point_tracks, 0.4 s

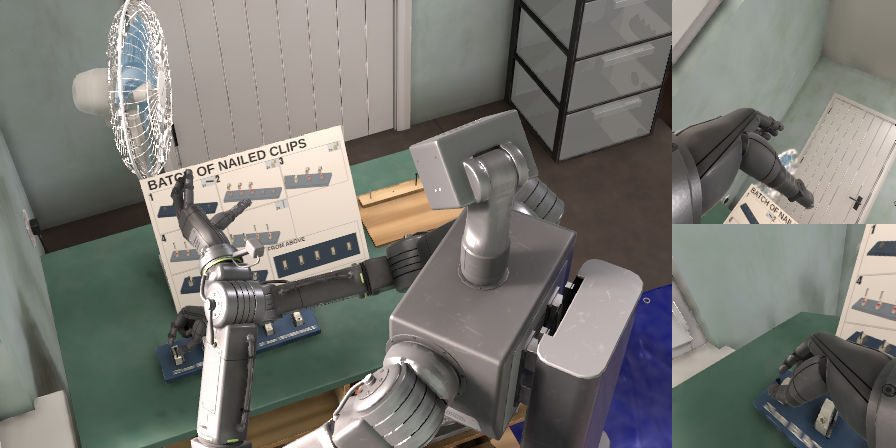R -305 233 1851, -57 80 20, -64 -58 51, 9, tips 13 24 105, 13 54 105, 5 37 62, -8 34 55, -18 33 50. L -183 -52 1481, 25 -67 70, 91 42 7, 81, tips 13 10 103, 18 -89 104, 3 -89 105, -11 -90 102, -24 -88 86. Base. Camera 1550, -4 -69 -72
0: (209.8, 295.1, 1.827)
1: (180.3, 349.2, 1.843)
2: (171.8, 339.5, 1.858)
3: (0.013, 0.024, 0.105)
4: (0.013, 0.054, 0.105)
5: (0.005, 0.037, 0.062)
6: (-0.008, 0.034, 0.055)
7: (-0.018, 0.033, 0.050)
10: (187.7, 243.0, 1.398)
11: (245.5, 203.0, 1.485)
12: (185.6, 175.6, 1.478)
13: (0.013, 0.010, 0.103)
14: (0.018, -0.089, 0.104)
15: (0.003, -0.089, 0.105)
16: (-0.011, -0.090, 0.102)
17: (-0.024, -0.088, 0.086)
base: (0.000, 0.000, 0.000)

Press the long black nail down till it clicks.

0: (217.1, 301.2, 1.813)
1: (184.7, 353.1, 1.834)
2: (175.9, 342.4, 1.846)
3: (0.013, 0.023, 0.105)
4: (0.013, 0.055, 0.106)
6: (-0.008, 0.034, 0.054)
10: (187.7, 243.0, 1.398)
11: (245.6, 203.1, 1.485)
12: (185.6, 175.7, 1.477)
